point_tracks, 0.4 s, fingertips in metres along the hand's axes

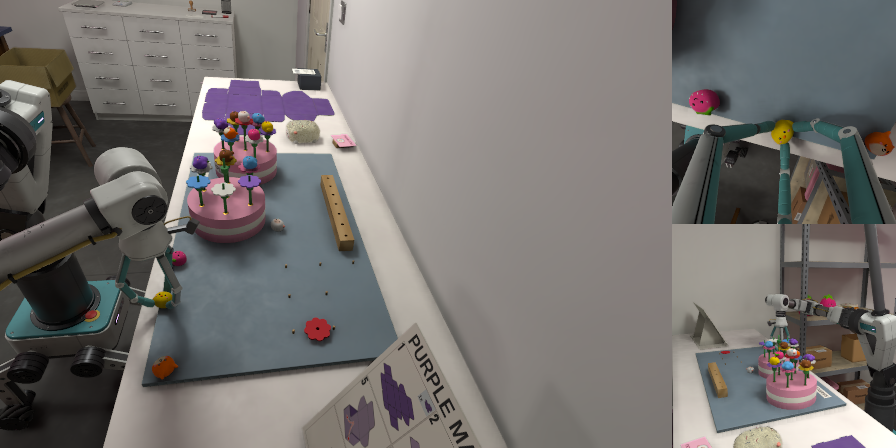R -356 153 753, -10 78 62, -4 62 -78, 29, tips 0 -21 198, 17 11 198, -17 12 198. Base. Camera 652, 11 -78 -62
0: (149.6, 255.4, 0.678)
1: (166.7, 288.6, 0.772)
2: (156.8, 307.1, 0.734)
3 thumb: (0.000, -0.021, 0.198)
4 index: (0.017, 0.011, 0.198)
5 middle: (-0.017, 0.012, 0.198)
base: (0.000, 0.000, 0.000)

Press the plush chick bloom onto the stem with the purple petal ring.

0: (149.1, 252.1, 0.675)
1: (164.9, 288.4, 0.763)
2: (157.9, 301.5, 0.736)
3 thumb: (0.000, -0.012, 0.196)
4 index: (0.009, 0.004, 0.196)
5 middle: (-0.008, 0.002, 0.195)
